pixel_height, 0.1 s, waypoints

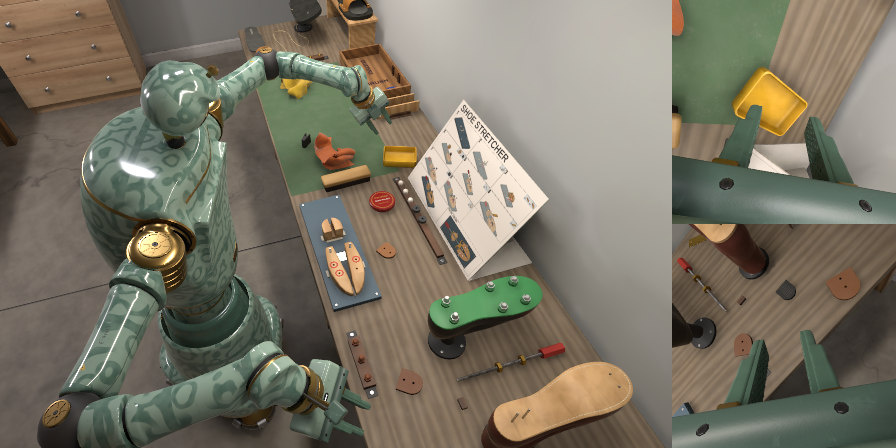R 3 786 252, 63 77 -5, -31 19 -93, 32. L 108 881 1185, 44 88 17, 81 -47 36, 42. Base. Camera 1015, -3 75 66, 100 4 0

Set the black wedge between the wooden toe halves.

R358417229 L381124134500502500500 B502483525
